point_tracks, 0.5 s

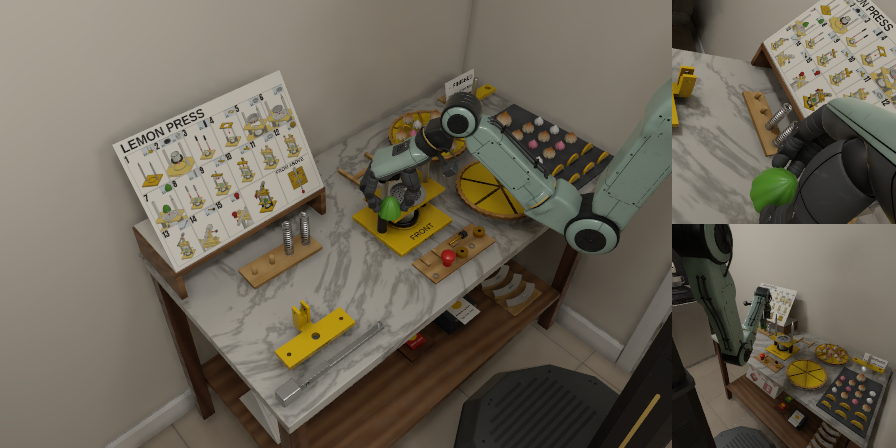R 118 -45 1341, 2 70 71, -99 -10 12, 39, tips 19 26 149, 30 84 150, 8 85 150, -13 52 67. Base. Camera 1116, -1 -70 -71
0: (392.0, 159.5, 1.256)
1: (402.8, 203.6, 1.338)
2: (375.6, 201.1, 1.344)
3: (0.019, 0.026, 0.149)
4: (0.030, 0.084, 0.150)
5: (0.008, 0.085, 0.150)
6: (-0.013, 0.052, 0.067)
base: (0.000, 0.000, 0.000)

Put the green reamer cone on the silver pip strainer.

0: (429.1, 145.8, 1.323)
1: (430.4, 189.4, 1.405)
2: (411.6, 184.3, 1.414)
3: (0.021, 0.038, 0.146)
4: (0.030, 0.079, 0.149)
5: (0.008, 0.079, 0.149)
